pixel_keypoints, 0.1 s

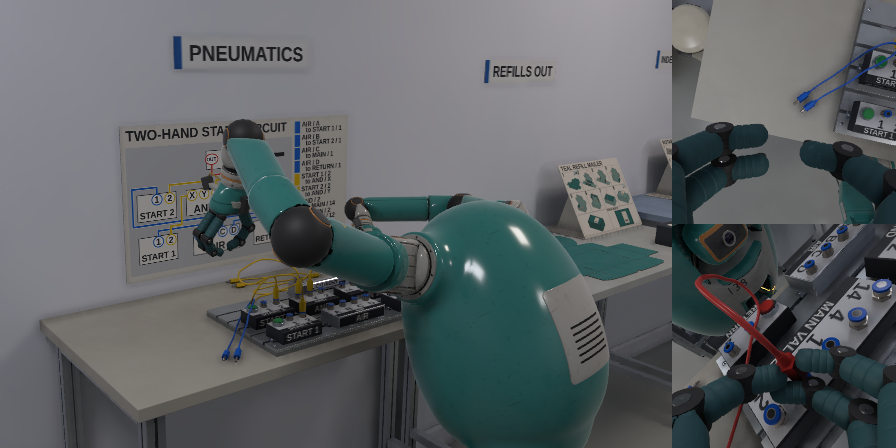R 108 118 1906, 21 68 -70, -92 38 10, 0, tips 0 -6 130, 12 16 130, -12 -3 128. L -220 53 1407, -23 89 41, 66 -17 73, 21, tips 0 20 130, 12 -19 131, -12 -18 130. Base. Camera 1489, 2 -97 -24

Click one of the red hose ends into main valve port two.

R529520500543565500536570500t500516489i500480487m500491493 L397457500395536502377543499t500500500i500500500m500501500
